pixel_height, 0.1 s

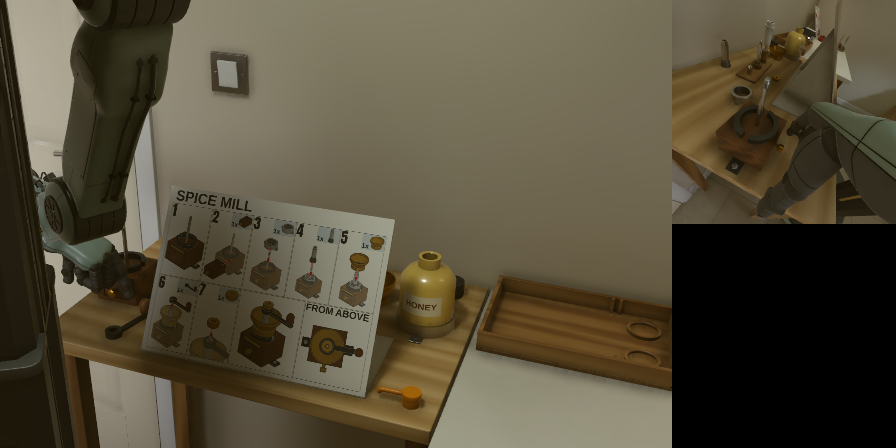R -449 800 1405, 2 97 26, 95 6 -30, 79, tips 19 -11 148, 20 122 149, 8 53 90, -13 48 79. Base. Camera 848, 1 43 90, 100 -2 0

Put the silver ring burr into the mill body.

R093281065505490499488t500509501i500490501m500499500r500501499
